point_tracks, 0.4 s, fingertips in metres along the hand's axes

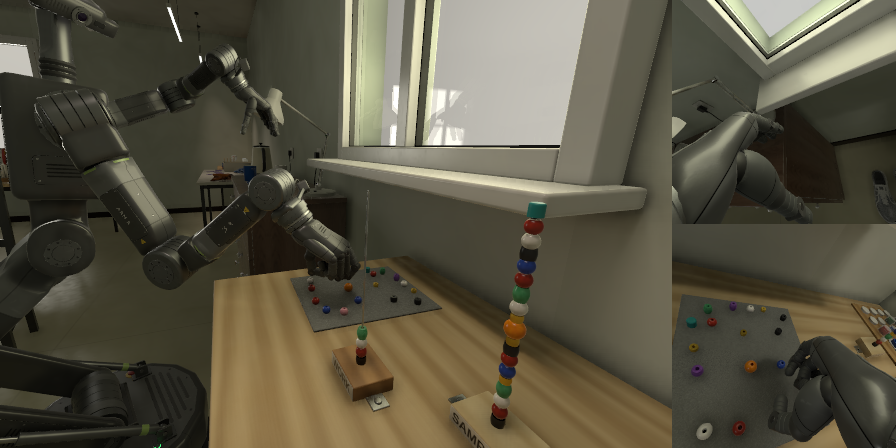R -8 116 621, 3 91 40, 96 9 -27, 14, tips 17 26 106, 17 68 107, 6 44 74, -10 40 66, -22 39 59. L -247 -301 977, -2 97 25, -74 15 -65, 96, tips 15 12 123, 21 -106 124, 4 -106 125, -13 -107 122, -28 -104 102. Camera 315, 2 -97 -25
0: (329.1, 226.3, 0.572)
1: (323.3, 277.8, 0.626)
2: (339.1, 280.1, 0.616)
3 thumb: (0.017, 0.026, 0.106)
4 index: (0.017, 0.068, 0.107)
5 middle: (0.006, 0.044, 0.074)
6 ring: (-0.010, 0.040, 0.066)
7 little: (-0.022, 0.039, 0.059)
10: (257.6, 91.0, 0.947)
11: (242.5, 129.7, 0.939)
12: (274.8, 131.5, 1.015)
13 thumb: (0.015, 0.012, 0.123)
14 index: (0.021, -0.106, 0.124)
15 middle: (0.004, -0.106, 0.125)
16 ring: (-0.013, -0.107, 0.122)
17 little: (-0.028, -0.104, 0.102)

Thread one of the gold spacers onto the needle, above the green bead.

0: (341.5, 216.5, 0.672)
1: (336.0, 262.4, 0.722)
2: (349.7, 264.6, 0.710)
6 ring: (-0.010, 0.041, 0.065)
7 little: (-0.021, 0.039, 0.059)
10: (257.5, 91.0, 0.947)
11: (242.4, 129.8, 0.939)
12: (274.8, 131.5, 1.014)
